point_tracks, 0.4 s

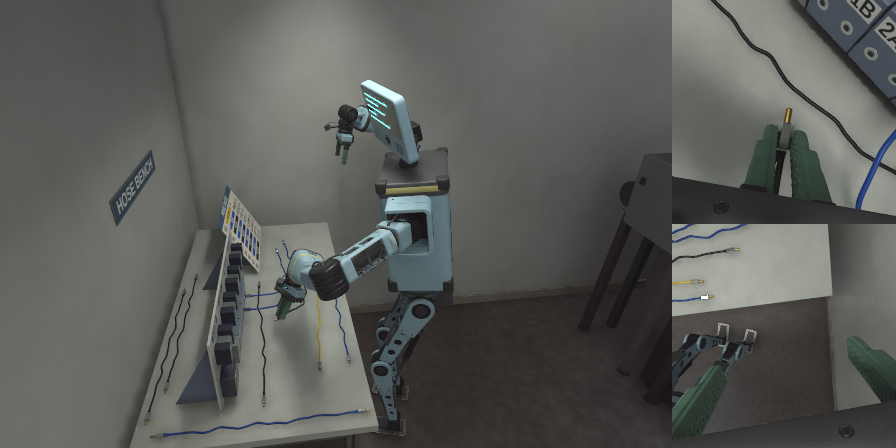R 22 -317 1919, -16 88 45, -24 -47 85, 110. L -199 328 1462, -36 93 10, -71 -34 62, 14. Base. Camera 1085, 1 -87 -49
0: (343.8, 131.7, 1.865)
1: (343.1, 161.1, 1.864)
2: (336.4, 152.0, 1.974)
10: (291.4, 283.2, 1.450)
11: (277.1, 311.3, 1.472)
12: (282.9, 315.7, 1.451)
base: (0.000, 0.000, 0.000)

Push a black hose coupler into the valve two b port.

0: (343.8, 131.7, 1.865)
1: (343.1, 161.1, 1.864)
2: (336.3, 152.0, 1.974)
10: (278.9, 284.0, 1.448)
11: (264.0, 308.4, 1.488)
12: (265.0, 311.9, 1.471)
